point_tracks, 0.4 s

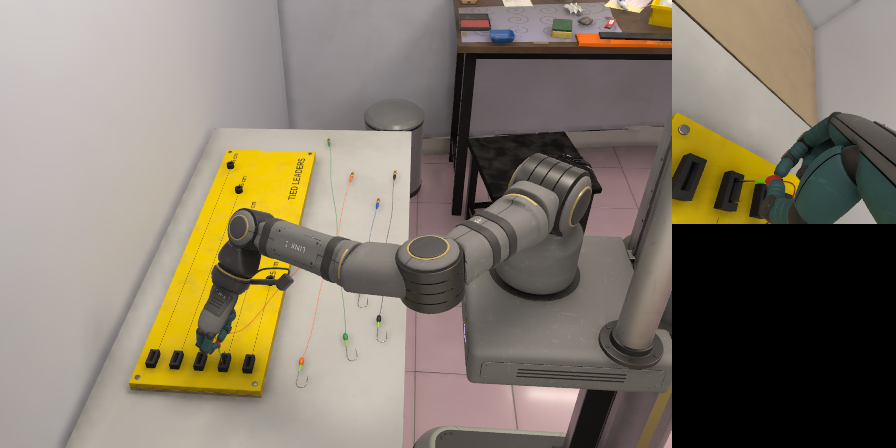R -204 205 1126, -14 70 70, -52 55 -66, 1, tips 14 27 91, 16 43 92, 6 37 58. Base. Camera 935, -4 -78 -63
0: (215.4, 300.7, 1.043)
1: (217.9, 340.8, 1.133)
2: (210.1, 349.0, 1.120)
3: (0.014, 0.027, 0.091)
4: (0.016, 0.043, 0.092)
5: (0.006, 0.037, 0.058)
base: (0.000, 0.000, 0.000)

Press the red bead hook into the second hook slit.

0: (217.9, 304.0, 1.043)
1: (220.2, 343.8, 1.134)
2: (212.5, 352.0, 1.120)
3: (0.017, 0.046, 0.081)
4: (0.020, 0.027, 0.079)
5: (0.006, 0.037, 0.055)
